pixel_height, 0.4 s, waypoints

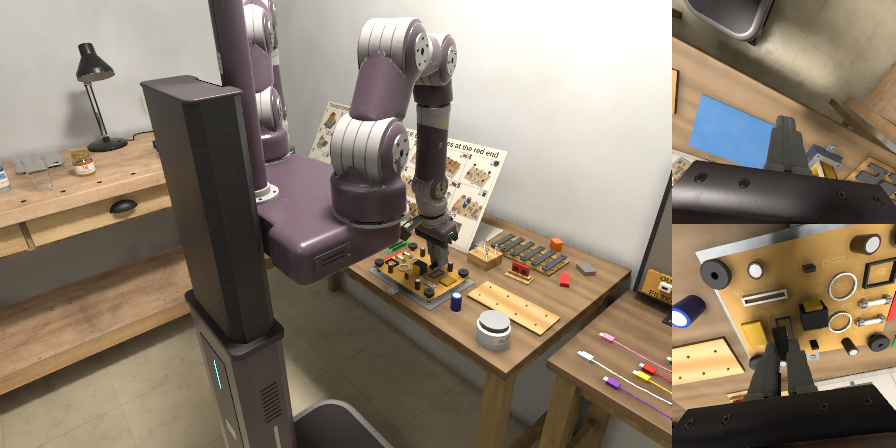R 229 613 939, 18 98 13, -59 0 80, 14. L -193 521 1267, 0 100 0, -82 0 57, 0. Base. Camera 678, -2 47 88, 100 5 0

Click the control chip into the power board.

R439259064499500500487 L282182156500500500500 B500500500
